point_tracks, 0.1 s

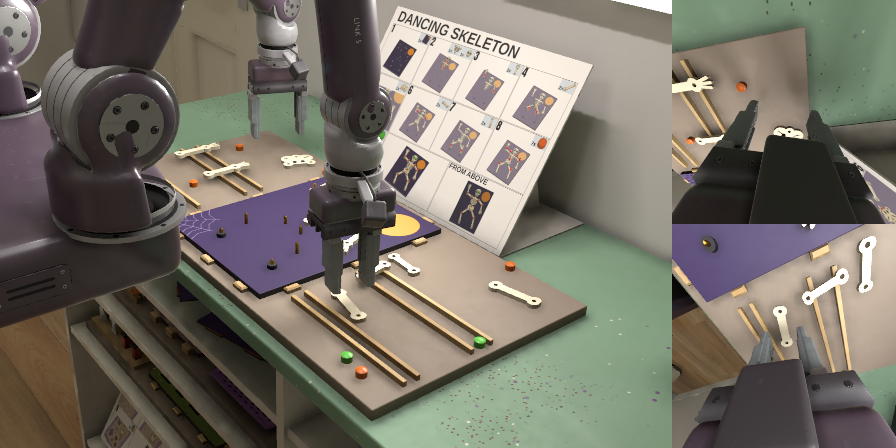R 17 66 1072, -2 89 46, 91 -17 38, 36. L -105 -171 1536, -3 89 45, 96 -11 27, 71. Base. Camera 610, 2 -89 -46
0: (351.9, 189.1, 1.017)
1: (328.6, 280.6, 1.061)
2: (368.9, 271.7, 1.083)
10: (276.3, 61.8, 1.481)
11: (301.2, 125.2, 1.548)
12: (251.6, 129.3, 1.523)
base: (0.000, 0.000, 0.000)

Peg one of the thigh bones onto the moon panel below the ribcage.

0: (351.2, 191.2, 1.020)
1: (328.0, 282.4, 1.064)
2: (368.2, 273.5, 1.085)
10: (276.3, 61.8, 1.481)
11: (301.1, 125.2, 1.548)
12: (251.6, 129.3, 1.523)
